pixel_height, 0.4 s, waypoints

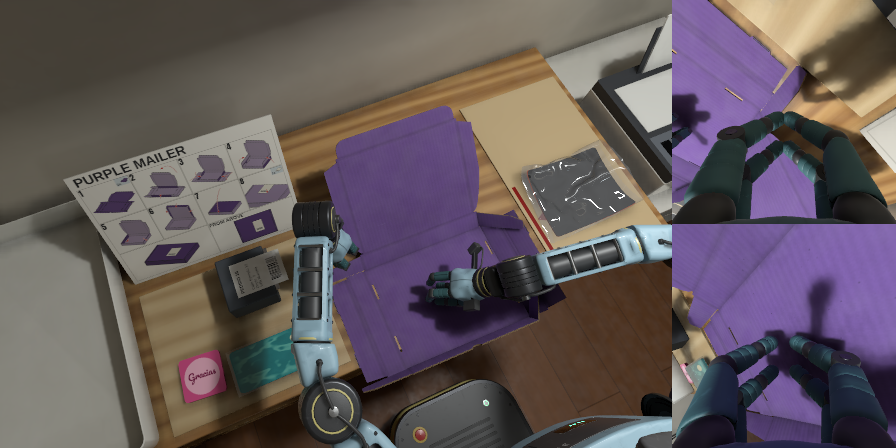R 222 994 238, -52 85 7, 85 52 -12, 11, tips 18 -14 131, 19 14 131, -19 14 131, -19 -14 131. L 1 935 307, 18 98 4, -85 14 51, 0, tips 19 6 131, 19 -6 131, -19 -7 131, -19 5 131. Base. Camera 1030, 0 93 38, 100 0 0

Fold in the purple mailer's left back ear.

R433293019500501501501t500499500i500500500m500501500r500500500 L327244089502484497500t500497499i500505498m500504498r500494498 B500500500
